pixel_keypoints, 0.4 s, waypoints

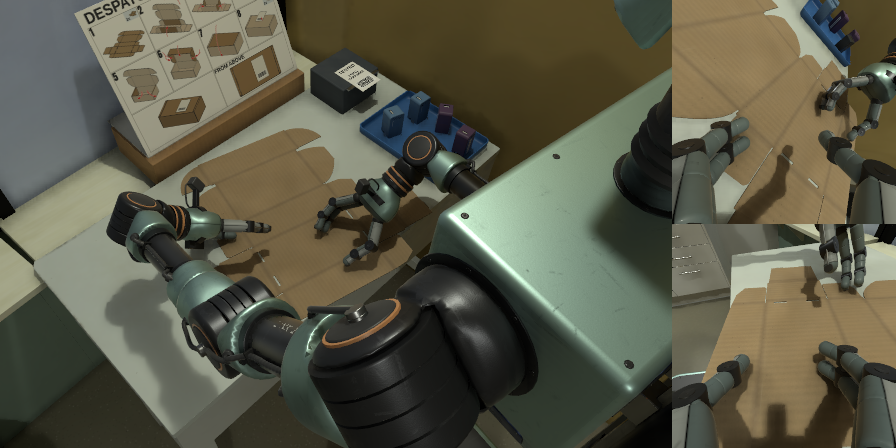R 2 33 1102, -70 69 20, -53 -68 50, 75, tips 0 -46 146, 12 45 146, -12 45 146. L -170 9 1086, 63 7 78, 78 -3 -63, 75, tips 0 47 145, 12 -45 147, -12 -45 147. Base. Camera 926, 3 -60 -80

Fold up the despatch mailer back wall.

R543463507513555506486501508t500500499i500500500m500500500 L359505507428510505392511508t500500500i500500500m500500500 B500500500
